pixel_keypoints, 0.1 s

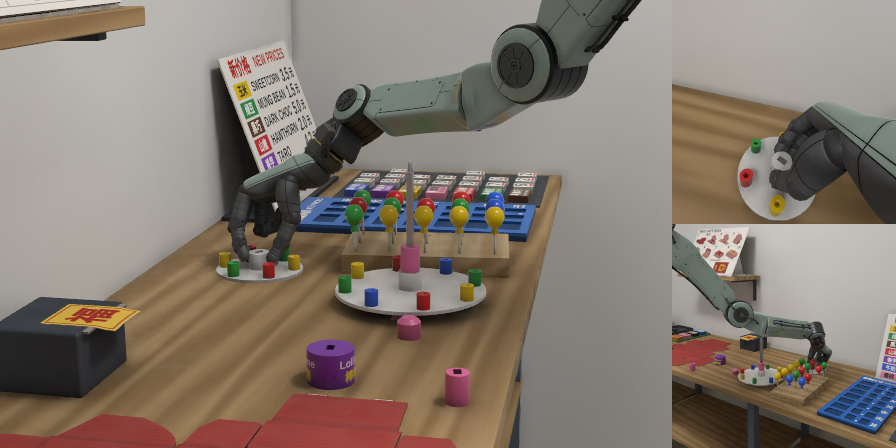R -115 43 1697, -15 98 -14, -91 -9 40, 24, tips 20 34 148, 31 77 150, 7 77 149, -14 49 72. Base. Camera 1324, -2 -97 -24

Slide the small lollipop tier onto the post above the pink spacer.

R436420499433537501415534498t501517495i498490497m500492497r500501497
